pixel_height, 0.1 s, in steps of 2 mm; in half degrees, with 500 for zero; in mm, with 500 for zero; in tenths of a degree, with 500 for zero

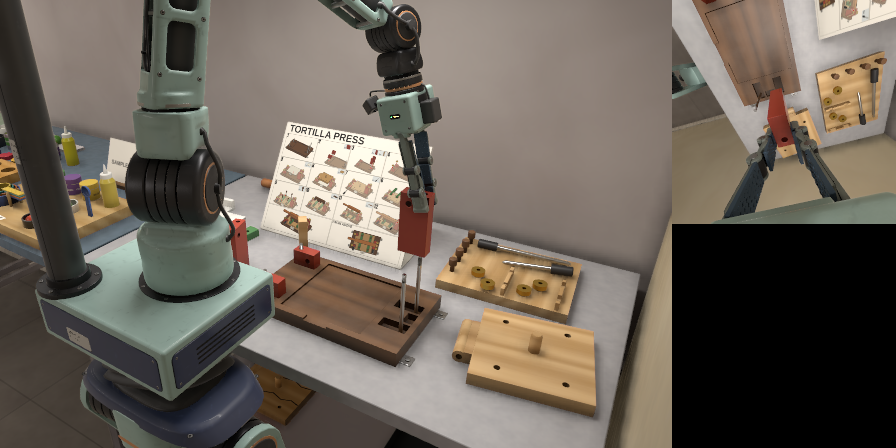R 152 382 854, 22 96 -14, 53 0 85, 25. Base. Camera 1500, 0 45 89, 100 0 0

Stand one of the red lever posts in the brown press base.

R423196558500500500475 B500500500
